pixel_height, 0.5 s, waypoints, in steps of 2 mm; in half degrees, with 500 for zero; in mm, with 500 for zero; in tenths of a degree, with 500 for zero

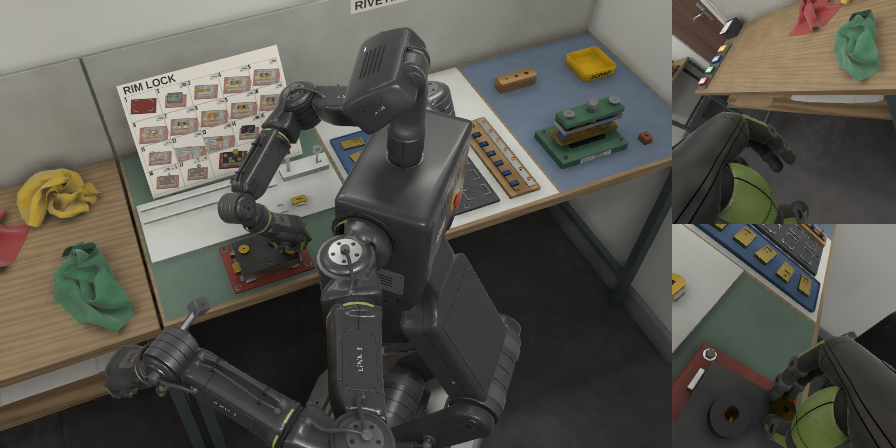R -139 1297 1030, 0 100 1, 95 0 30, 15, tips 16 31 124, 23 57 125, 6 63 126, -10 40 64, -21 39 58. L -343 1068 557, 0 100 1, 92 0 -39, 36, tips 15 -21 125, 24 -72 126, 6 -72 126, -10 -40 66, -22 -39 60. Base. Camera 2169, -2 76 65, 100 2 0

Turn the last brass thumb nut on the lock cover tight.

R290246436501625501485t501518494i498490496m499486494r500500495l501501496 L146384550500500500501i500500500m500500500r500500500l500500500 B500500500
